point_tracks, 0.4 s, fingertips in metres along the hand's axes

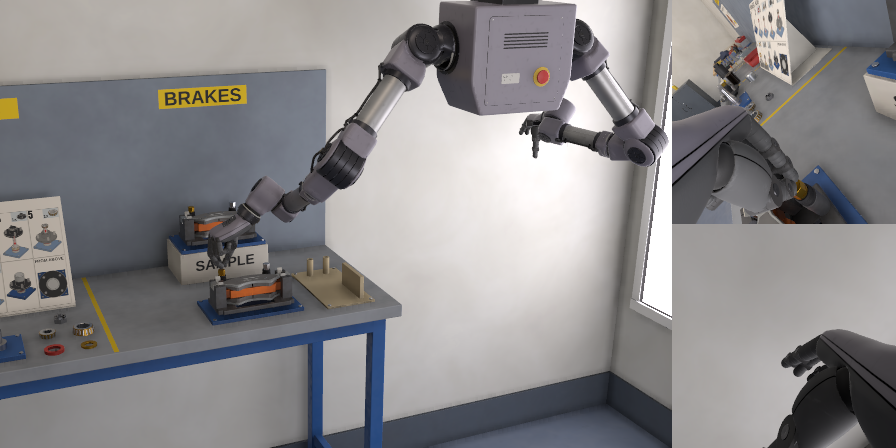R 614 -257 2781, -7 73 68, -13 -69 71, 96, tips 15 -12 123, 26 105 124, 5 106 125, -16 106 122, -40 102 103. L -300 101 2316, -7 95 29, 97 0 25, 0, tips 14 -42 124, 21 -52 126, 5 -51 125, -12 -41 59, -27 -39 54. Base. Camera 1783, 1 -95 -31
0: (537.6, 110.9, 2.699)
1: (534.3, 153.3, 2.740)
2: (523.6, 130.5, 2.822)
3 thumb: (0.015, -0.012, 0.123)
4 index: (0.026, 0.105, 0.124)
5 middle: (0.005, 0.106, 0.125)
6 ring: (-0.016, 0.106, 0.122)
7 little: (-0.040, 0.102, 0.103)
10: (223.1, 217.9, 2.281)
11: (225.2, 261.3, 2.318)
12: (217.6, 261.4, 2.313)
13 thumb: (0.014, -0.042, 0.124)
14 index: (0.021, -0.052, 0.126)
15 middle: (0.005, -0.051, 0.125)
16 ring: (-0.012, -0.041, 0.059)
17 little: (-0.027, -0.039, 0.054)
base: (0.000, 0.000, 0.000)

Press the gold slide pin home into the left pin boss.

0: (537.6, 111.0, 2.699)
1: (534.3, 153.3, 2.740)
2: (523.6, 130.6, 2.822)
10: (239.2, 210.2, 2.293)
11: (241.0, 253.5, 2.331)
12: (233.5, 253.6, 2.326)
13 thumb: (0.015, -0.044, 0.123)
14 index: (0.021, -0.050, 0.125)
15 middle: (0.005, -0.050, 0.125)
16 ring: (-0.012, -0.041, 0.060)
